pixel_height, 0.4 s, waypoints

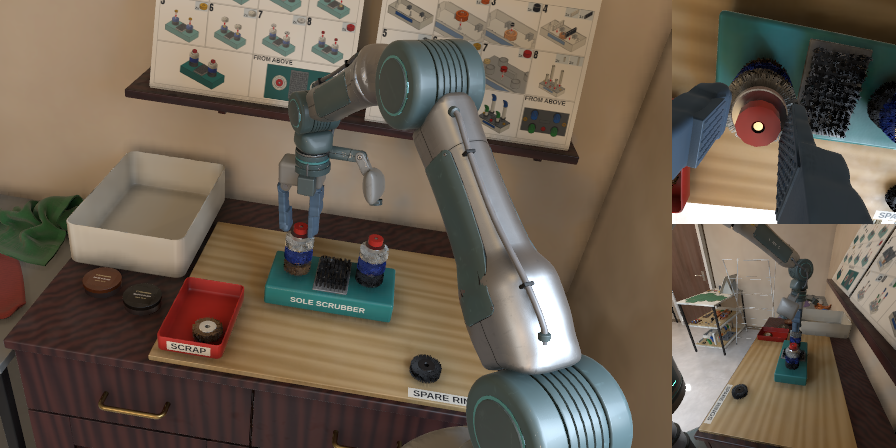R 23 684 1046, 5 100 0, 97 -5 -22, 37. Camera 855, 6 54 84, 99 -11 0

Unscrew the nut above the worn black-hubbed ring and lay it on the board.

R303230171500611500500
